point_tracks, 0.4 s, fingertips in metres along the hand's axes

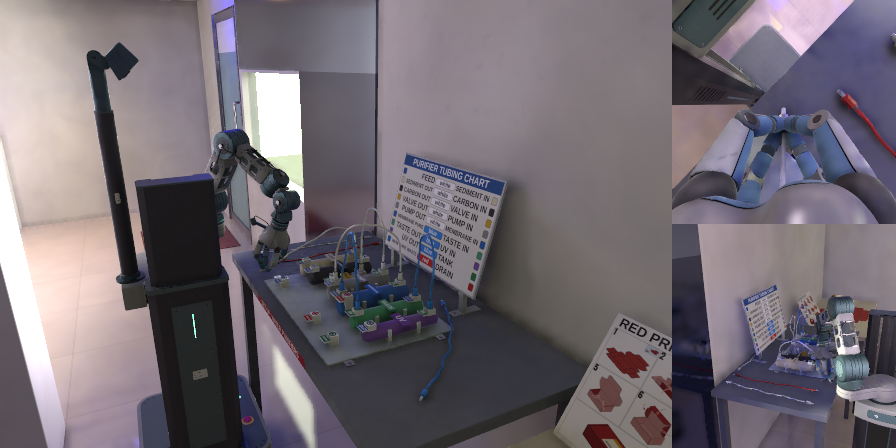R -246 146 1733, -31 85 42, 88 9 48, 8, tips 0 -12 157, 11 0 157, 0 15 158, -15 0 158. Base. Camera 728, -2 -95 -32
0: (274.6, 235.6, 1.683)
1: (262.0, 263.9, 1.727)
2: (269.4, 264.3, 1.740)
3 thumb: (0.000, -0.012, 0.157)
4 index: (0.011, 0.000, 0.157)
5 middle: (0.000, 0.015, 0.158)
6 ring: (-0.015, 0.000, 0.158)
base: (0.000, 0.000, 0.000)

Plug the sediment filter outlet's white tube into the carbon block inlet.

0: (275.5, 208.8, 1.679)
1: (271.7, 242.8, 1.699)
2: (276.5, 242.1, 1.712)
3 thumb: (0.000, -0.008, 0.155)
4 index: (0.006, 0.000, 0.154)
5 middle: (0.000, 0.008, 0.154)
6 ring: (-0.006, 0.000, 0.154)
